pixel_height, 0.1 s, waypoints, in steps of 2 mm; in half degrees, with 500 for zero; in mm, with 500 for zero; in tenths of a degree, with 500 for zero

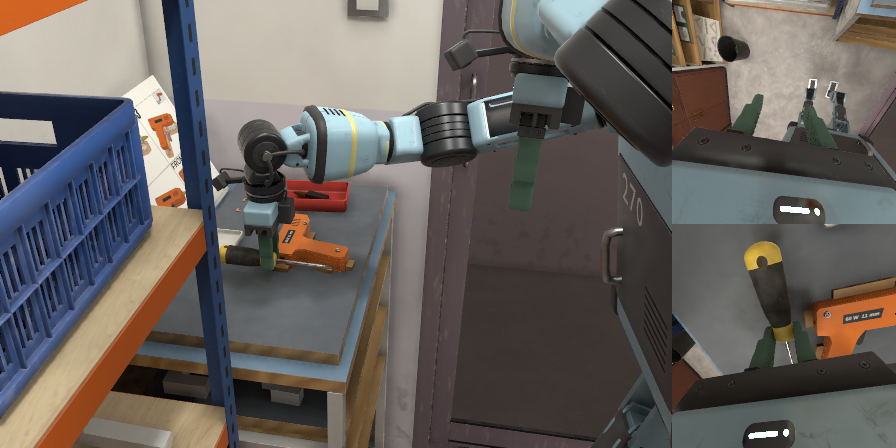R -117 636 1008, 1 100 0, 17 0 99, 25. L 192 327 642, -11 96 -27, 26 29 92, 56. Base. Camera 1571, 0 49 87, 100 0 0

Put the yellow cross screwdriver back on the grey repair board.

R269258466499500500475 L520192622500500500500 B500500500
